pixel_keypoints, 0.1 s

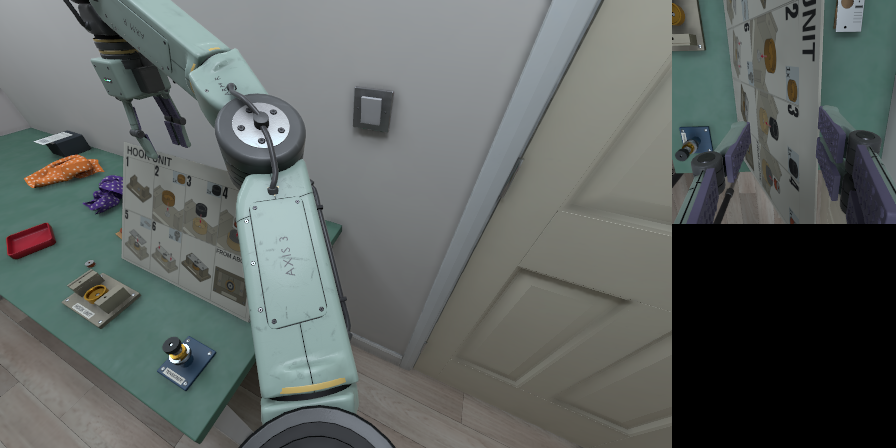R -340 -161 517, -1 75 66, 46 -59 67, 52. Base. Head -10 42. Camera 1335, 0 -75 -66

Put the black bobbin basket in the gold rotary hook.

R337267552346375546374356542 B500500500
